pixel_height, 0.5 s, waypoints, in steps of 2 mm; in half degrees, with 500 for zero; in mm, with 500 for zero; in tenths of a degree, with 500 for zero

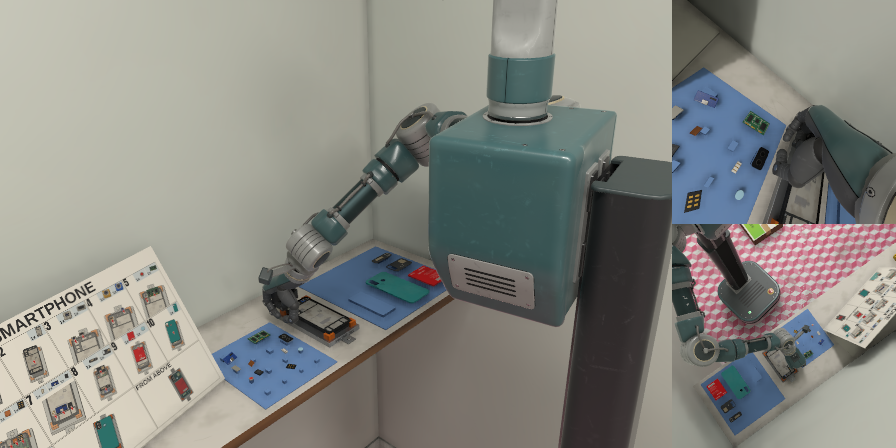R -152 743 1135, 6 100 -5, -70 8 71, 5, tips 18 32 107, 18 61 108, 6 43 74, -10 40 66, -22 39 59. Base. Camera 1630, -2 41 91, 100 5 0

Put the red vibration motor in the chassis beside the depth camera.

R256360442505500504499t500501499i500499500m500500500r500500500l501500499
